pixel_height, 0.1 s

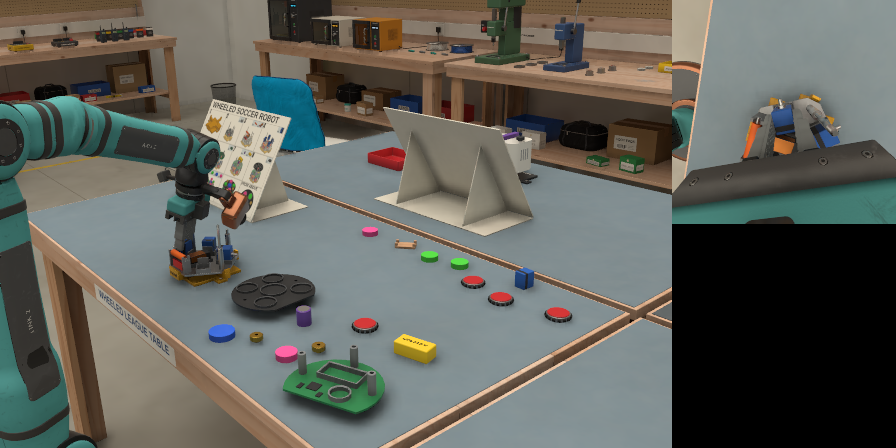R -371 602 1566, -24 97 9, 36 0 93, 25. Base. Camera 670, -1 34 94, 100 4 0

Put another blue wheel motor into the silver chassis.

R183244061500500500475 B500500500
